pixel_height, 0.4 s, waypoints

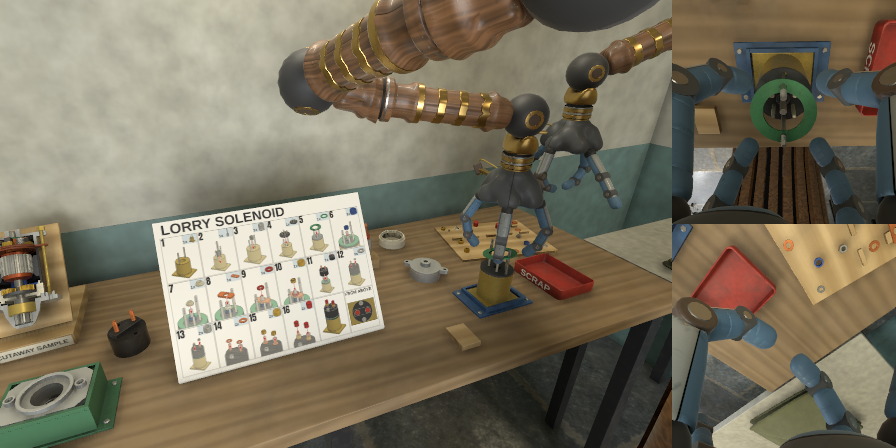R 562 361 925, 0 100 0, 94 0 34, 26, tips 0 -23 163, 144 0 159, 0 22 163, -146 0 158. L 358 422 756, 0 100 2, 43 -2 90, 88, tips 0 54 179, 54 0 179, 0 -54 179, -54 0 179. Base. Camera 569, -1 43 90, 100 3 0

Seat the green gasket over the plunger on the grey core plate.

R558189207500500500501t500500500i502500498m500500500r501500501 L501241154497499500499t500500500i500500500m500500500r500500500 B500500500
